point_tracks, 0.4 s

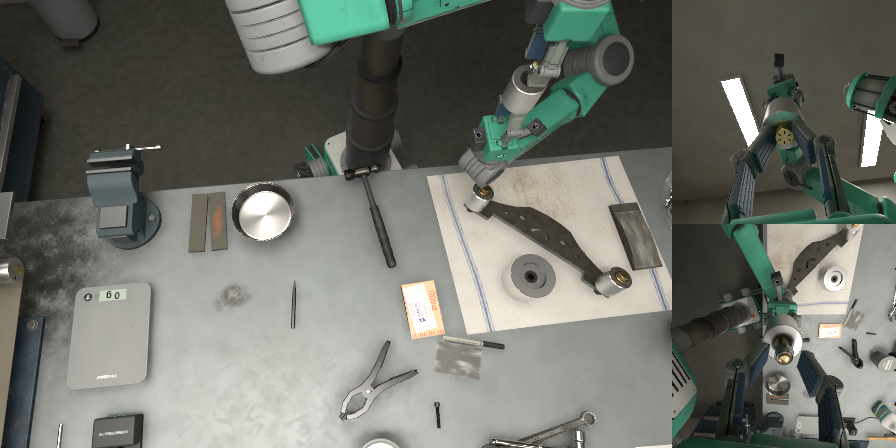R 277 -219 607, 6 33 94, -6 94 -32, 35. L 289 -192 704, -7 -31 -95, -7 -95 32, 19. Base. Camera 1010, 0 -34 -94
0: (576.1, -7.2, 0.494)
1: (534.4, 47.9, 0.616)
2: (537.6, 80.7, 0.598)
10: (494.8, 140.1, 0.817)
11: (513.1, 92.7, 0.710)
12: (518.1, 113.9, 0.697)
base: (0.000, 0.000, 0.000)

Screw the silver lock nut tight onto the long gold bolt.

0: (575.3, -6.4, 0.496)
1: (521.0, 52.0, 0.617)
2: (550.6, 76.9, 0.601)
10: (496.1, 140.7, 0.815)
11: (521.4, 99.6, 0.703)
12: (513.0, 107.6, 0.700)
